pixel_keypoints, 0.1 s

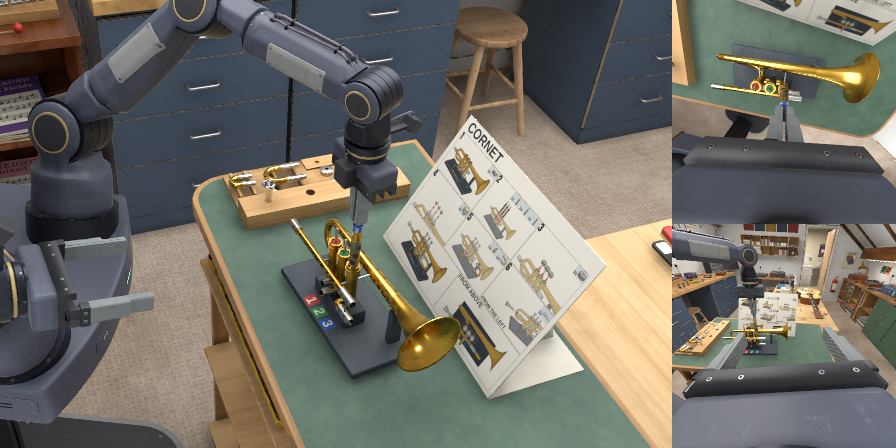R -247 58 1024, 88 -12 45, 45 51 -74, 110. L 36 -15 1356, -7 75 66, 52 59 -62, 4. Base. Camera 1130, 7 -75 -65

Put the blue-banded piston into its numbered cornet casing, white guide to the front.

R189594500280529500309618500 L528397502525492503518482501 B500500500
